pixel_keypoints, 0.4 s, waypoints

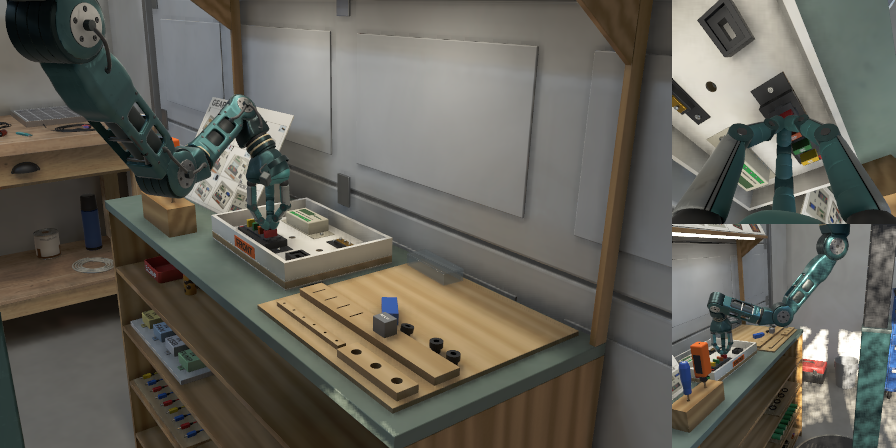R -145 -5 1481, 1 95 32, -89 -14 44, 0, tips 0 -8 154, 7 4 153, -7 4 154. Base. Camera 1389, -1 -95 -32

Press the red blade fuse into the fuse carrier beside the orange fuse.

R431424503t500509495i489494493m512494493 B500500500
